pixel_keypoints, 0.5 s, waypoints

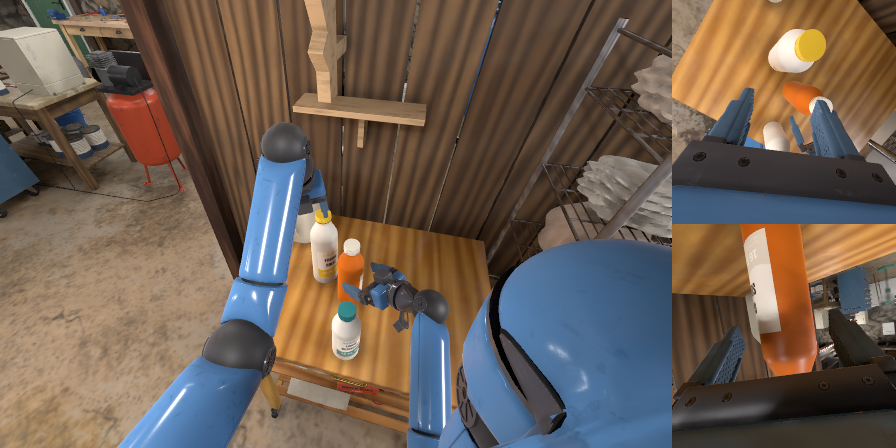R 69 146 786, -56 -13 82, -77 45 -46, 94. L -63 -23 664, 8 46 89, 97 -23 3, 64. Camera 1641, 0 -72 -69

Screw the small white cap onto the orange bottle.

R574569421553533433522568428 L462439503489478503454490503
